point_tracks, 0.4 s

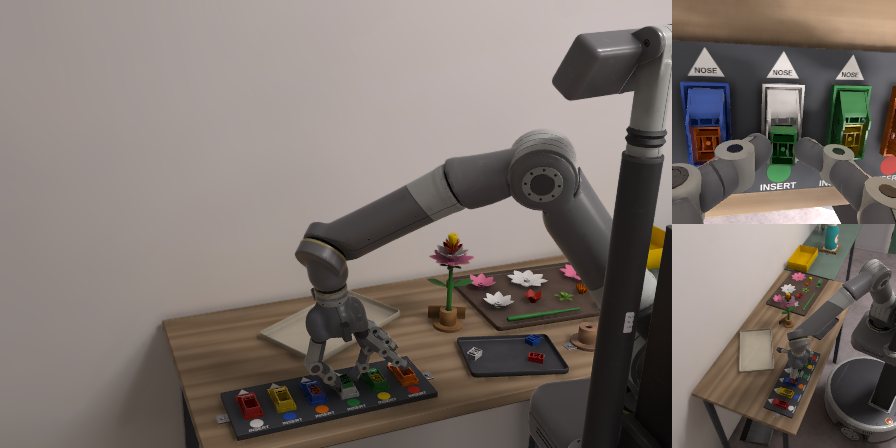R 16 288 1450, 13 88 46, 93 -27 25, 17, tips 0 -22 175, 30 113 166, 0 18 178, -30 112 168. Camera 845, 0 -93 -36
0: (335.4, 322.2, 1.395)
1: (334.6, 376.3, 1.446)
2: (352.5, 370.1, 1.455)
3: (0.000, -0.022, 0.175)
4: (0.030, 0.113, 0.166)
5: (0.000, 0.018, 0.178)
6: (-0.030, 0.112, 0.168)

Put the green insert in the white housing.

0: (335.7, 323.4, 1.395)
1: (338.6, 376.2, 1.448)
2: (349.2, 372.5, 1.453)
3: (0.000, -0.019, 0.175)
5: (0.000, 0.015, 0.177)
6: (-0.030, 0.117, 0.163)
